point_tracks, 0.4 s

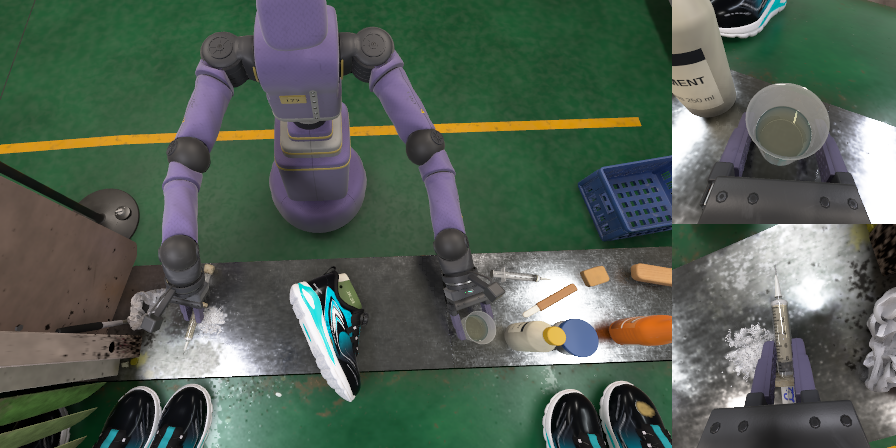R -298 191 738, -10 79 61, -98 -19 7, 15. L 282 211 714, 30 95 6, -95 30 -10, 54. Camera 776, -1 -32 -95
0: (183.6, 274.4, 0.665)
1: (200.6, 316.0, 0.737)
2: (184.8, 312.6, 0.739)
10: (458.0, 270.9, 0.707)
11: (457.6, 333.0, 0.711)
12: (490.9, 320.9, 0.718)

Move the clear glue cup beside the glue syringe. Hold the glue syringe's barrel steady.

0: (183.6, 274.3, 0.665)
1: (197.2, 315.3, 0.737)
2: (188.1, 313.3, 0.738)
10: (458.7, 264.5, 0.692)
11: (459.5, 327.5, 0.696)
12: (491.2, 316.0, 0.703)
